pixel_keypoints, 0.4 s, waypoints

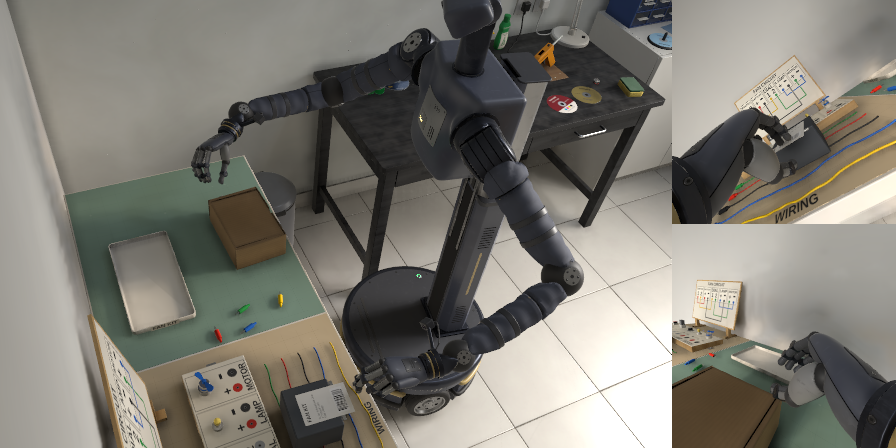R -336 -126 1786, -1 100 -2, -66 -2 -75, 30, tips 15 24 125, 21 69 125, 4 70 125, -13 70 122, -28 72 109. L 65 365 1449, -73 60 32, 60 36 71, 30, tips 15 -24 124, 24 -69 125, 6 -69 125, -10 -41 66, -22 -39 60. Base. Camera 1366, 8 -70 -71

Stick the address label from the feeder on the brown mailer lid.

R379366500384432498372430502t500500500i500500500m499500500r500500500l500500500 L573703501537751497527746500t500500500i500500500m500500500l500500500 B500500500
